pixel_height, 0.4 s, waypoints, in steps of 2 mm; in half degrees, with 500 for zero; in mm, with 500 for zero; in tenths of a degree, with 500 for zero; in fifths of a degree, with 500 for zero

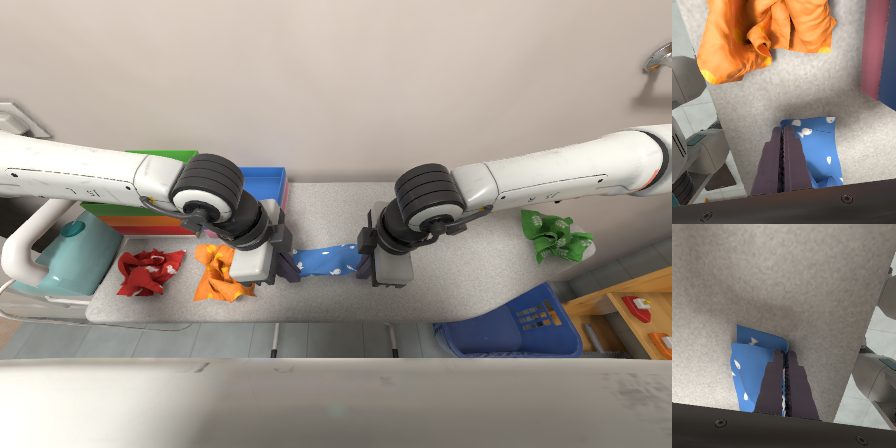R 56 444 190, -18 98 8, -1 8 -100, 4. L -87 438 180, 21 98 1, 0 -1 100, 3. Base. Head 0 55. Camera 1339, 0 82 57, 100 0 0

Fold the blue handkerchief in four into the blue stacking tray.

R365265460495500502501 L292266460500501501497 B500500500 E500500
